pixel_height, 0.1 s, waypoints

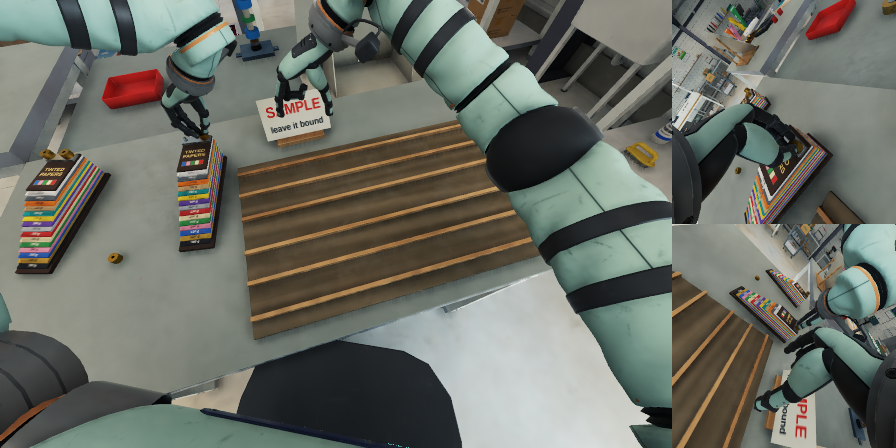R -64 271 382, 0 100 0, -100 0 -1, 50, tips 13 -3 104, 12 82 105, 5 36 62. L -287 327 406, 0 100 0, 100 0 -5, 4, tips 15 -33 103, 20 -51 105, 5 -49 105. Base. Head 9 49. Camera 424, -3 87 49, 100 3 0

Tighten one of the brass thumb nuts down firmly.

R303110152500501500499t499501500i500500500m500501499 L199130095499499500496t500489496i499509497m500505498 B500500499 E498500
